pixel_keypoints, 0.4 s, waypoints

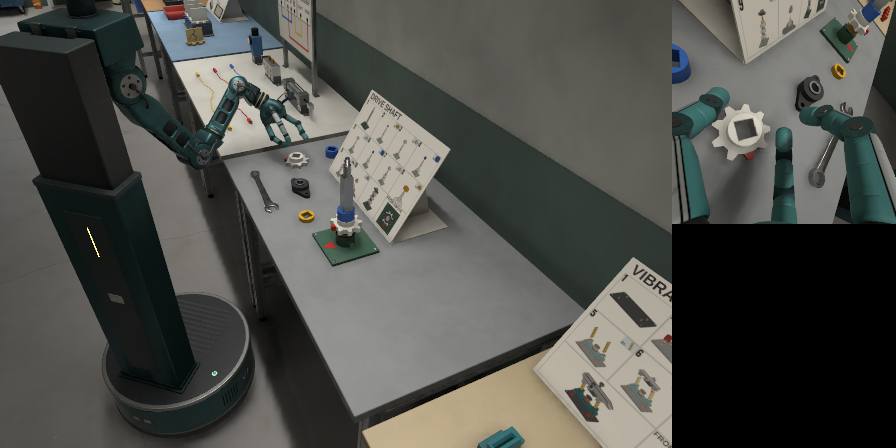R -159 -275 1560, 48 87 -13, -75 33 -57, 54, tips 0 -70 153, 24 14 153, -7 4 152. Base. Camera 839, 1 -79 -62

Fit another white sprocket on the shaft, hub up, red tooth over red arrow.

R436355523459395521445403525t500500500i500500500m500500500 B500500500
